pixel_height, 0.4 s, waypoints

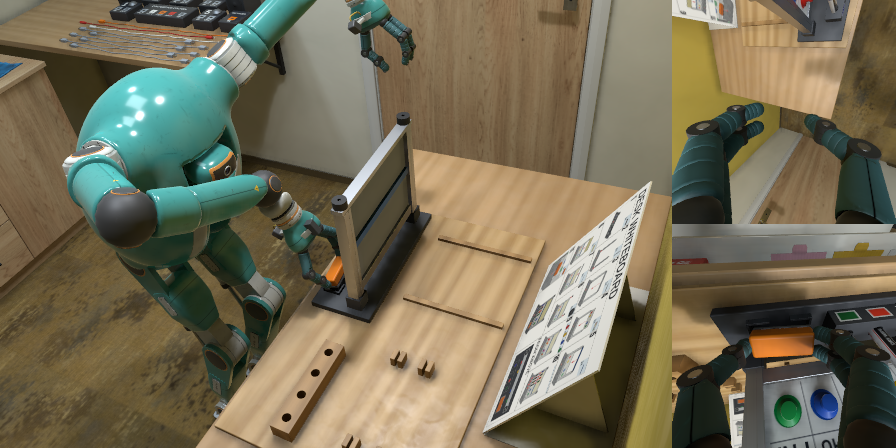R -133 919 929, 46 88 -10, 43 -12 90, 65, tips 0 -43 146, 12 39 147, -12 39 147. L 41 641 1269, 40 89 -21, -78 46 43, 45, tips 0 32 146, 12 -30 146, -12 -31 147. Base. Camera 980, -9 65 75, 99 14 0

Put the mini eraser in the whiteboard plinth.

R333269055501501513485t500514499i500488499m500489499 L394059339t500499500i500500500m500501500 B500500500
